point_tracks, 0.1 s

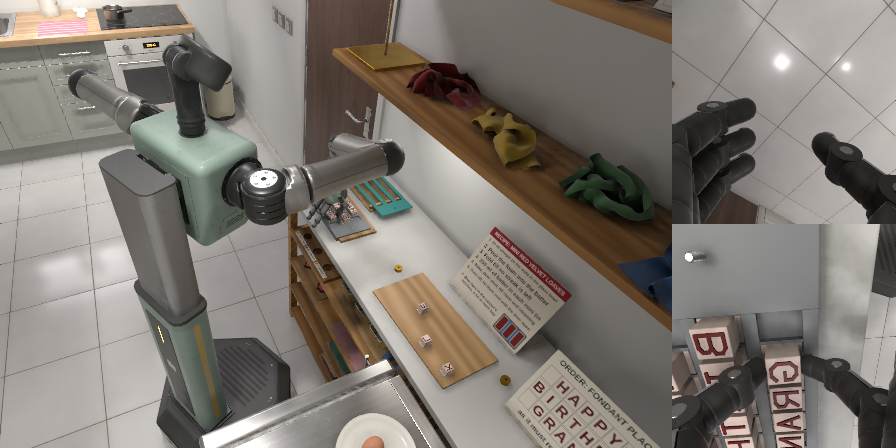R -13 -31 1613, -9 74 67, -90 23 -38, 19, tips 0 -20 144, 23 85 143, 0 17 146, -23 85 142. L -796 -222 1868, -7 76 65, -87 -36 33, 40, tips 0 29 145, 23 -28 147, 0 -28 147, -23 -28 147. Base. Camera 1104, 6 -75 -66
0: (334.3, 189.3, 1.533)
1: (336.1, 213.5, 1.620)
2: (326.8, 215.8, 1.605)
3: (0.000, -0.020, 0.144)
4: (0.023, 0.085, 0.143)
5: (0.000, 0.017, 0.146)
6: (-0.023, 0.085, 0.142)
10: (145.3, 147.8, 1.790)
11: (146.2, 169.6, 1.878)
12: (156.4, 174.1, 1.859)
13: (0.000, 0.029, 0.145)
14: (0.023, -0.028, 0.147)
15: (0.000, -0.028, 0.147)
16: (-0.023, -0.028, 0.147)
base: (0.000, 0.000, 0.000)

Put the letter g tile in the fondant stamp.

0: (334.0, 188.5, 1.539)
1: (335.8, 213.6, 1.623)
2: (326.3, 215.8, 1.607)
3: (0.000, -0.020, 0.143)
4: (0.023, 0.086, 0.143)
5: (0.000, 0.017, 0.145)
10: (145.4, 147.8, 1.791)
11: (146.3, 169.7, 1.879)
12: (156.4, 174.2, 1.859)
14: (0.023, -0.027, 0.147)
15: (0.000, -0.027, 0.147)
16: (-0.023, -0.027, 0.147)
